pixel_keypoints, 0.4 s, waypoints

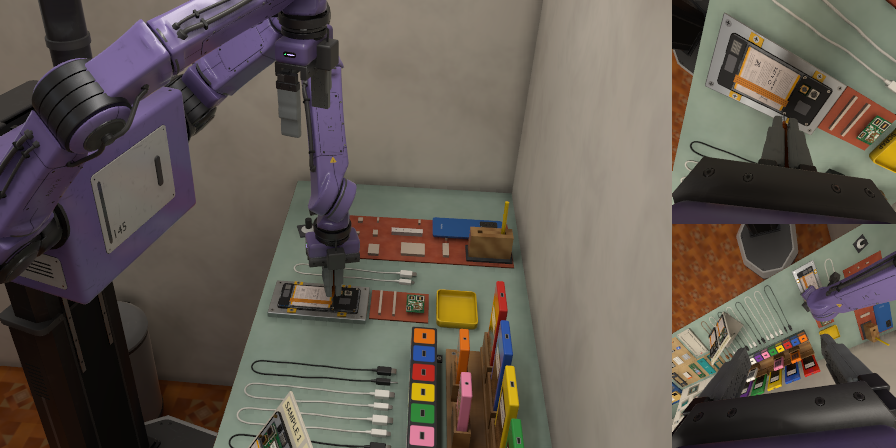R -44 -164 1063, 0 83 56, 39 -52 76, 94. L -6 123 1390, 0 82 57, 98 -11 15, 7. Base. Camera 955, 0 -83 -56

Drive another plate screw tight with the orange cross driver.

R468217500453359500485313500 L495519502500598495493590507 B500500500
